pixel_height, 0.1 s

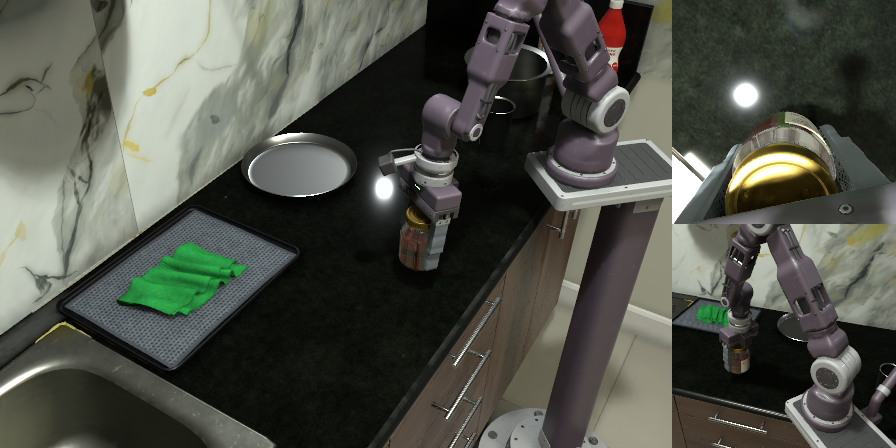R 141 818 987, -9 100 -5, -43 1 90, 68. Camera 883, 0 61 79, 100 0 0

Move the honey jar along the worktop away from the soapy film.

R434232061501509499490
